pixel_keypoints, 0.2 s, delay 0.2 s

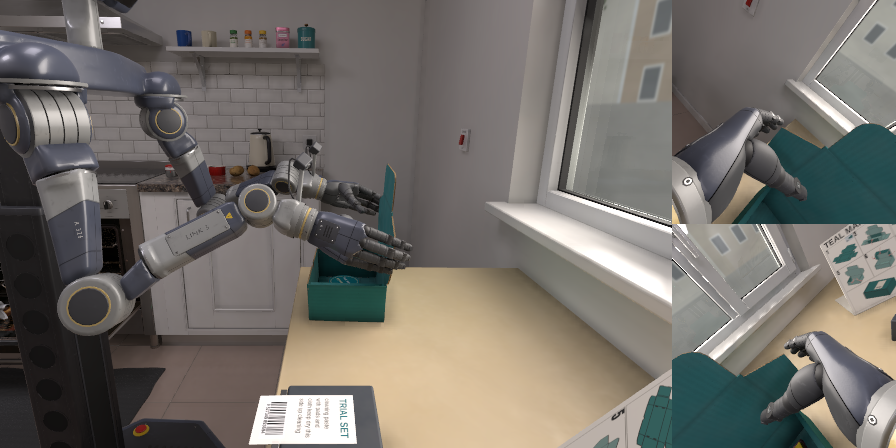R 89 32 745, 77 23 60, 55 25 -80, 96, tips 15 -12 123, 21 106 124, 4 106 126, -13 107 122, -28 101 104. L 96 -46 1031, 73 52 -44, -60 18 -78, 96, tips 15 12 123, 21 -106 124, 4 -107 125, -13 -107 121, -28 -101 104. Base. Camera 1231, 1 -97 -26

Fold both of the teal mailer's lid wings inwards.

R497499514528509509566534516t500509501i500491501m500495499r500495500l500497502 L502440492524478491547468492t500495501i500509501m500506500r500506500l500504502 B500500500
